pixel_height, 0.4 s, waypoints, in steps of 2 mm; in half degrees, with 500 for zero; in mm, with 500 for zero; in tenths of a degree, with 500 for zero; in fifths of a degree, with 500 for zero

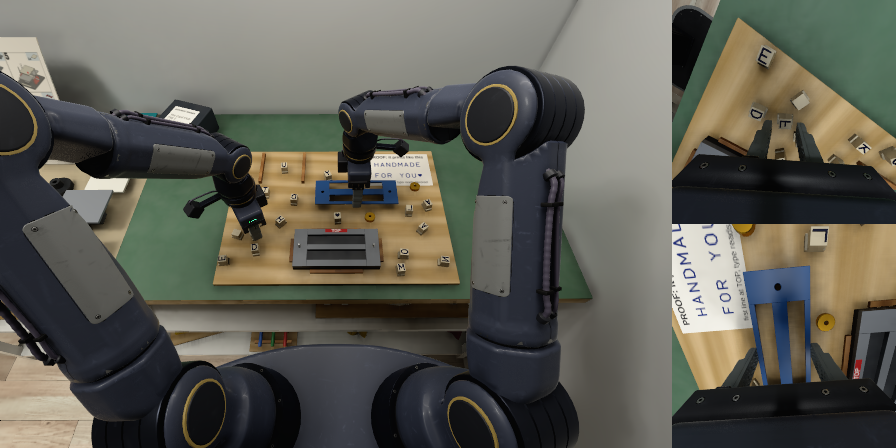R 49 631 499, 0 100 -1, 1 -1 -100, 71. L -185 630 389, 0 100 0, -50 0 87, 32. Base. Head 0 58. Camera 1497, 0 84 54, 100 0 0

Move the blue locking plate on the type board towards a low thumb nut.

R355193423501500500490 L253229427500498500500 B500500500
